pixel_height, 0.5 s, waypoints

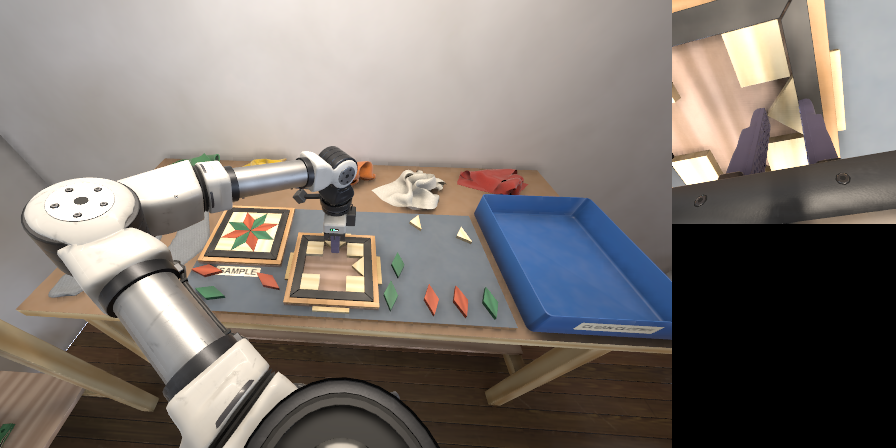R -1 503 437, -1 100 0, 6 0 100, 28. Base. Camera 546, 0 71 71, 100 0 0

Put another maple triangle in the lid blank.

R335242042500500500515 B500500500
